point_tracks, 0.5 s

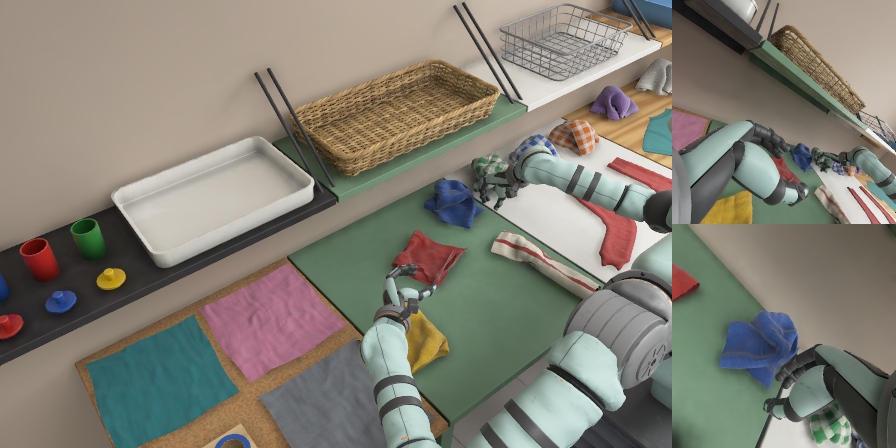R 410 -57 1554, 1 74 67, -58 -55 61, 25, tips 13 21 105, 18 58 105, 4 58 106. L 166 106 1136, 81 -26 52, 58 51 -64, 45, tips 13 -11 104, 18 -68 105, 3 -68 105. Base. Camera 1028, -4 -76 -65
0: (498.1, 165.0, 1.473)
1: (496.3, 206.0, 1.540)
2: (483.8, 197.1, 1.567)
3: (0.013, 0.021, 0.105)
4: (0.018, 0.058, 0.105)
5: (0.004, 0.058, 0.106)
10: (372.8, 298.0, 1.073)
11: (432.4, 287.3, 1.115)
12: (409.9, 268.3, 1.156)
13: (0.013, -0.011, 0.104)
14: (0.018, -0.068, 0.105)
15: (0.003, -0.068, 0.105)
base: (0.000, 0.000, 0.000)

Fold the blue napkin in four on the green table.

0: (487.7, 168.6, 1.512)
1: (487.8, 208.9, 1.576)
2: (475.6, 200.6, 1.604)
3: (0.013, 0.020, 0.105)
4: (0.018, 0.059, 0.105)
10: (372.6, 298.1, 1.073)
11: (432.3, 287.4, 1.115)
12: (409.8, 268.3, 1.156)
14: (0.018, -0.069, 0.105)
